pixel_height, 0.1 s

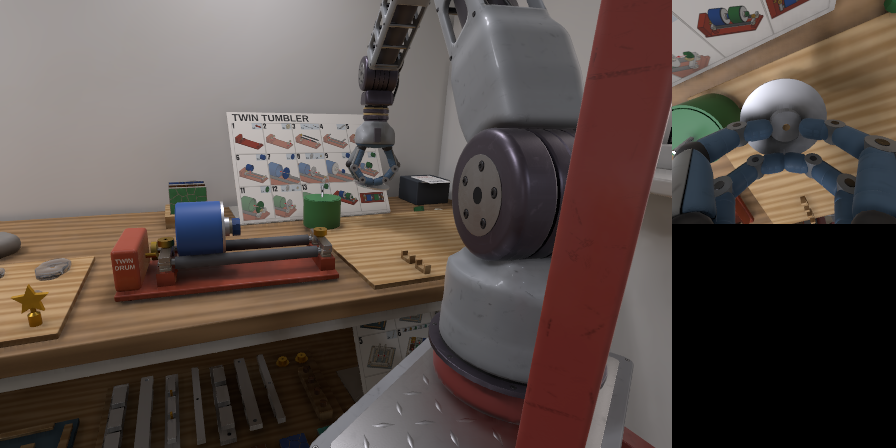R 93 181 956, 0 100 -3, 100 0 3, 23, tips 18 -17 131, 18 22 131, -18 6 131, -18 -6 131. Base. Camera 290, 1 28 96, 100 -3 0

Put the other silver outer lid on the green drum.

R350177127500500500486t500508496i500487494m500488493r500512493
